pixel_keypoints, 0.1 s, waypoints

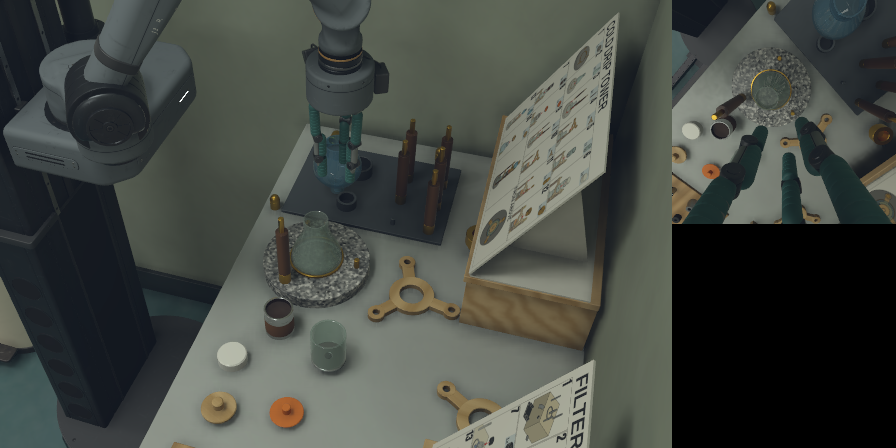R 4 -94 1267, -1 70 72, 30 -68 67, 38. Camera 1852, 0 -70 -72

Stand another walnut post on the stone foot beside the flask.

R547307519539412518548380517
